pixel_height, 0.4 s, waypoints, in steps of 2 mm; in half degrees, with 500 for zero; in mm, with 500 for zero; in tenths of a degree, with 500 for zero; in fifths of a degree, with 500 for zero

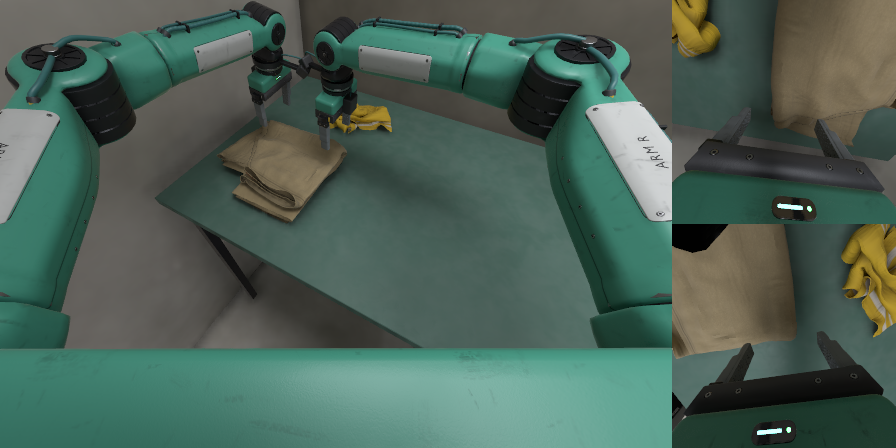R 1 433 588, -1 100 8, 50 -6 86, 95. L -168 433 683, -8 99 12, -51 6 -86, 95. Base. Head 0 55. Camera 1350, 0 82 57, 100 0 0

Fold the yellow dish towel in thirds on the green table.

R348123477503502498500 L275101477503498497500 B500500500 E500500
